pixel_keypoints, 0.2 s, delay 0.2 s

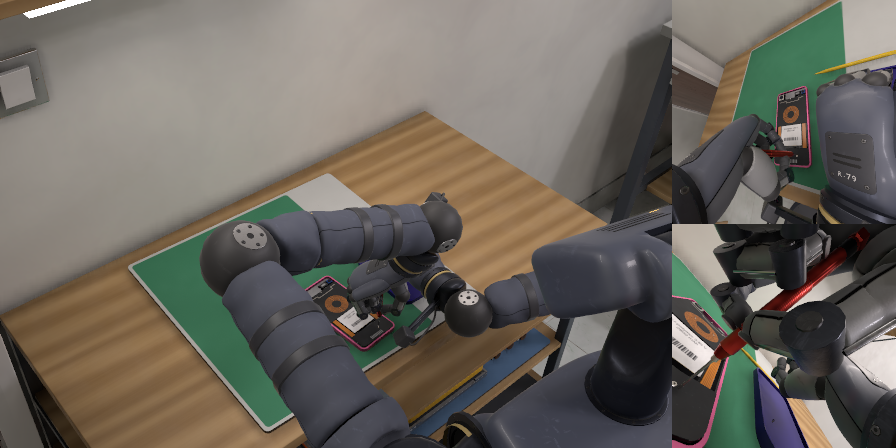R 85 55 1396, -27 -1 96, -50 -85 -15, 0, tips 35 65 102, 21 42 64, 5 40 64, -10 38 59, -22 38 55. L 68 147 1275, 12 81 57, 95 6 -29, 0, tips 18 -37 106, 19 -56 108, 7 -45 62, -10 -43 56, -22 -42 51. Base. Camera 1796, 2 -75 -66

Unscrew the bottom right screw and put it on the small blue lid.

R572550500t500500500i500500501m500500500r500500500l500500500 L535550497549634501537636498t501494497i501504498m500500500r500500500l500500500
